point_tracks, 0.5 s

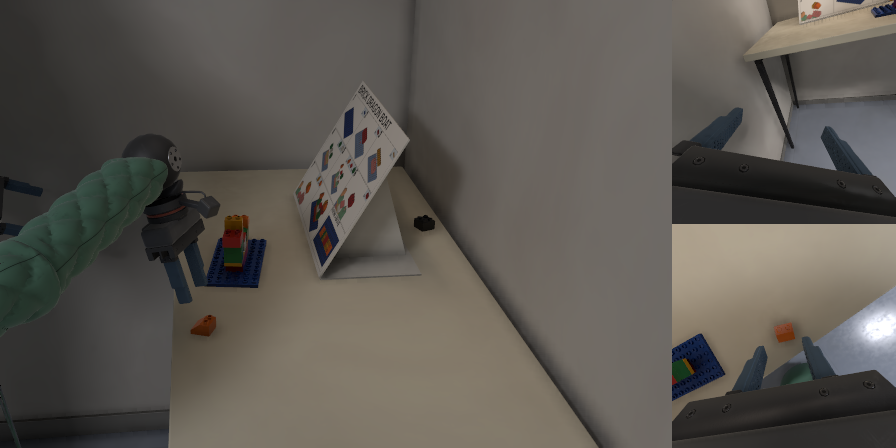R -228 100 1300, 24 92 32, -26 38 -89, 50. L -645 -26 1766, 83 21 52, 21 75 -62, 110. Base. Camera 1471, 3 -92 -40
0: (168.0, 216.1, 1.261)
1: (199.8, 276.4, 1.331)
2: (181.6, 296.1, 1.269)
10: (-24.3, 198.6, 1.703)
11: (34.0, 233.9, 1.726)
12: (35.2, 188.9, 1.807)
base: (0.000, 0.000, 0.000)

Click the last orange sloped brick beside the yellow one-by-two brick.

0: (175.1, 239.1, 1.271)
1: (205.9, 297.6, 1.342)
2: (188.9, 318.2, 1.279)
10: (-24.4, 198.5, 1.703)
11: (34.0, 233.9, 1.725)
12: (35.2, 188.9, 1.807)
